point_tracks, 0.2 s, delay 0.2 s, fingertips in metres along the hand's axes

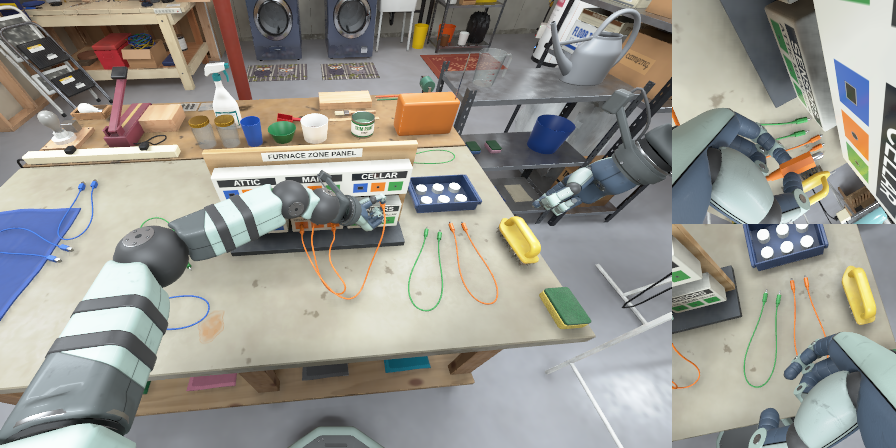R 333 -30 467, -79 53 30, 38 4 92, 20, tips 13 17 91, 14 62 92, 5 37 62, -8 34 55. L 121 -48 679, 85 -41 32, -6 -68 -73, 3, tips 14 -27 90, 15 -48 92, 6 -38 52, -8 -37 47. Base. Head 0 49. Camera 680, 0 -66 -75
0: (613.2, 162.3, 0.431)
1: (538.0, 204.0, 0.449)
2: (531.4, 206.3, 0.486)
3 thumb: (0.013, 0.017, 0.091)
4 index: (0.014, 0.062, 0.092)
5 middle: (0.005, 0.037, 0.062)
6 ring: (-0.008, 0.034, 0.055)
10: (343.1, 223.5, 0.641)
11: (385.2, 199.5, 0.671)
12: (384.5, 206.4, 0.687)
13 thumb: (0.014, -0.027, 0.090)
14 index: (0.015, -0.048, 0.092)
15 middle: (0.006, -0.038, 0.052)
16 ring: (-0.008, -0.037, 0.047)
base: (0.000, 0.000, 0.000)
head: (0.000, 0.850)

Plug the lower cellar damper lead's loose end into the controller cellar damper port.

0: (613.4, 162.4, 0.431)
1: (538.2, 204.1, 0.449)
2: (531.5, 206.4, 0.486)
4 index: (0.013, 0.062, 0.092)
5 middle: (0.006, 0.037, 0.062)
6 ring: (-0.008, 0.034, 0.056)
10: (342.7, 222.0, 0.644)
11: (384.6, 198.7, 0.674)
12: (384.0, 204.7, 0.689)
13 thumb: (0.015, -0.033, 0.088)
14 index: (0.016, -0.042, 0.089)
15 middle: (0.006, -0.038, 0.053)
head: (-0.002, 0.849)
